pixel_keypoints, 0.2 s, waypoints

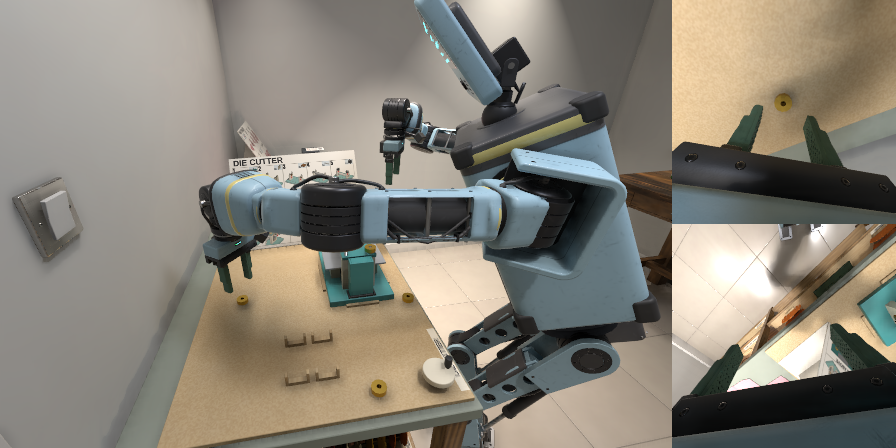R 191 -163 1055, 3 90 43, -36 41 -84, 110. L -233 134 747, 3 90 43, -50 39 -78, 52. Base. Camera 1359, -3 -90 -43

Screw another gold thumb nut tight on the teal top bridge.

R557372500559419501551435501 L394522506392601506414577506 B500500500
